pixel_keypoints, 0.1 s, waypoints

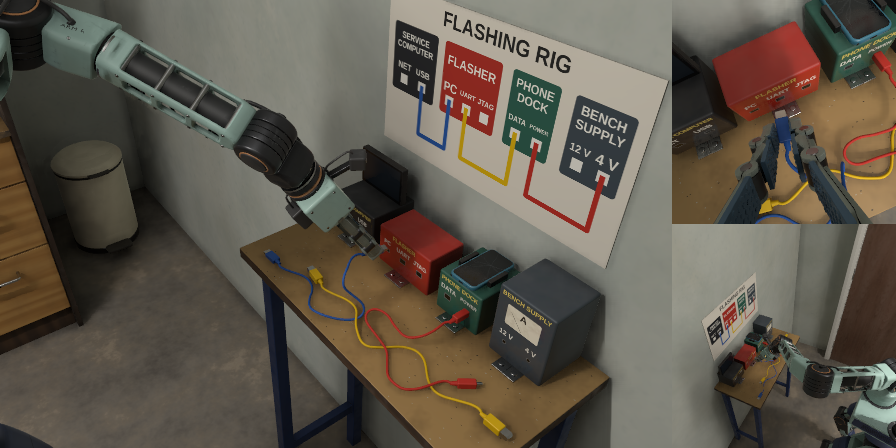R 52 33 1033, 52 51 68, 43 54 -73, 15. Camera 745, 0 -80 -60

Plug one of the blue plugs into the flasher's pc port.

R493487531523532531529540543
